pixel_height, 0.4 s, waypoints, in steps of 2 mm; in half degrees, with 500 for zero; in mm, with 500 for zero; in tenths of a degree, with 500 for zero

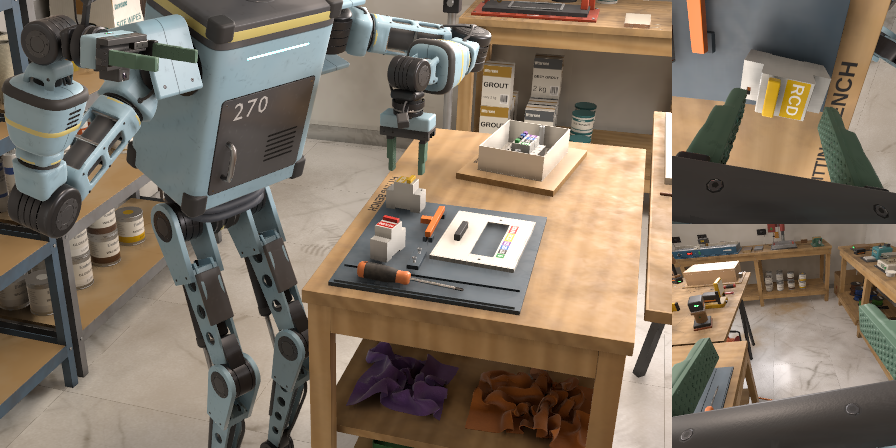R -249 345 1314, 94 7 -33, -32 -15 -93, 110. L 149 720 1823, 0 100 -1, -91 0 42, 57. Base. Camera 1678, 0 43 90, 100 1 0

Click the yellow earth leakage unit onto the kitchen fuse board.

R170059666 L406183458500500500500 B500500500
